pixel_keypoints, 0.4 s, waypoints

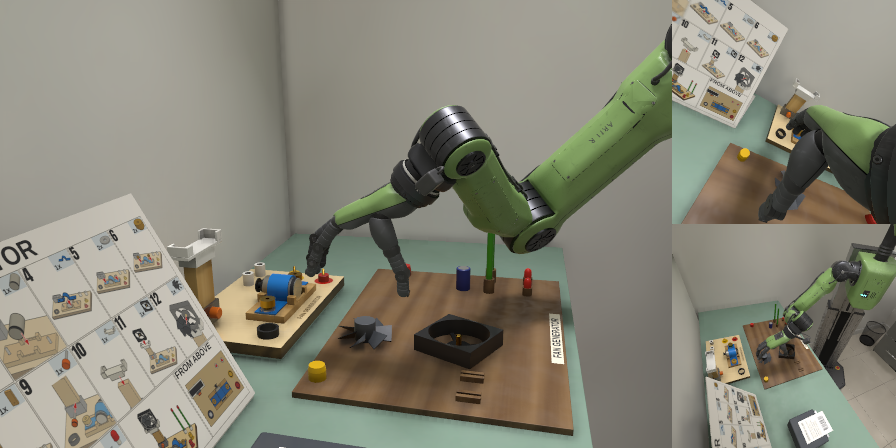R 27 73 828, -7 96 27, -90 -18 39, 96, tips 15 -18 119, 21 112 121, 4 113 122, -12 113 118. Base. Camera 428, -3 -96 -27

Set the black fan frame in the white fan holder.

R608495560633640523558608546t500500500i500500500m500499500r500500500 B500500500
